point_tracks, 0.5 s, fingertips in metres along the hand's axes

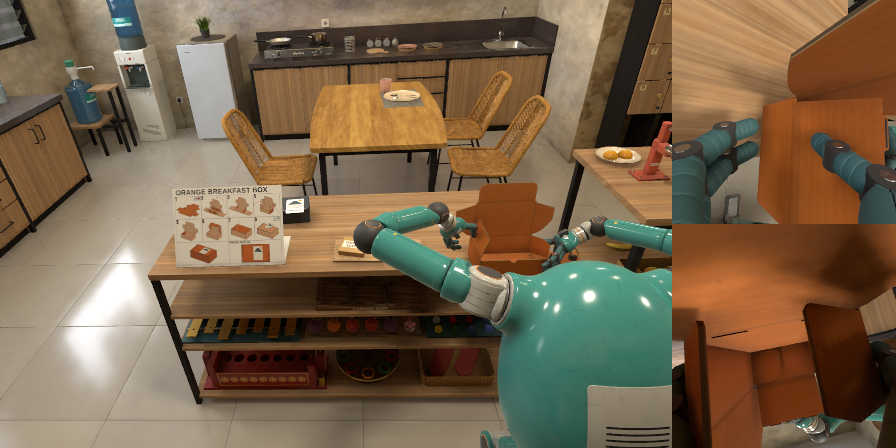R 705 115 1551, -87 45 20, 0 41 -91, 126, tips 0 -85 138, 12 80 142, -12 85 139. L 457 55 1550, 58 38 72, 78 -51 -36, 47, tips 0 33 146, 12 -31 147, -12 -31 147. Base. Camera 1813, -6 -84 -54
0: (566.2, 240.2, 1.527)
1: (525.1, 245.9, 1.617)
2: (542.4, 265.4, 1.484)
3 thumb: (0.000, -0.085, 0.138)
4 index: (0.012, 0.080, 0.142)
5 middle: (-0.012, 0.085, 0.139)
10: (450.7, 225.7, 1.463)
11: (472.2, 233.8, 1.538)
12: (455.6, 243.2, 1.561)
13 thumb: (0.000, 0.033, 0.146)
14 index: (0.012, -0.031, 0.147)
15 middle: (-0.012, -0.031, 0.147)
base: (0.000, 0.000, 0.000)

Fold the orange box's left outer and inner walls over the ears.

0: (566.1, 240.2, 1.527)
1: (524.9, 246.0, 1.617)
2: (542.3, 265.5, 1.484)
3 thumb: (0.000, -0.084, 0.139)
4 index: (0.012, 0.080, 0.143)
5 middle: (-0.012, 0.084, 0.140)
10: (463.6, 227.9, 1.459)
11: (480.4, 235.9, 1.545)
12: (461.4, 243.9, 1.566)
13 thumb: (0.000, 0.037, 0.146)
15 middle: (-0.012, -0.031, 0.146)
